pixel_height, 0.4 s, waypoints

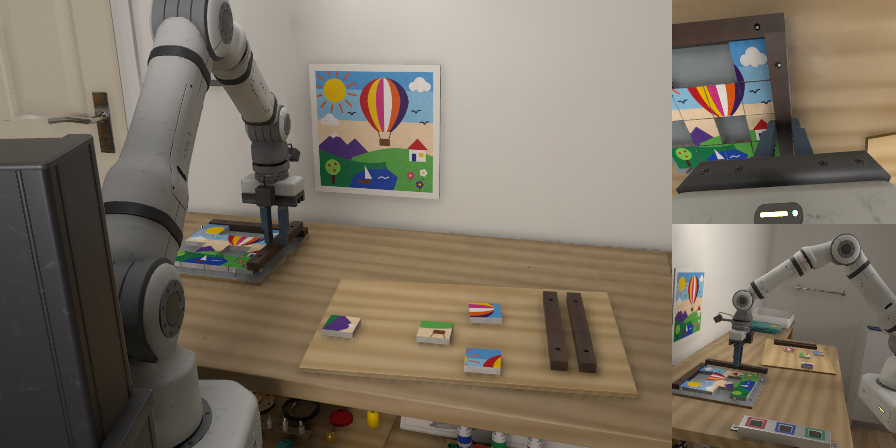R -137 509 1332, 0 100 0, 94 0 -33, 21. Base. Camera 561, -1 34 94, 100 4 0

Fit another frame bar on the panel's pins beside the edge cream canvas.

R276240044500500500491
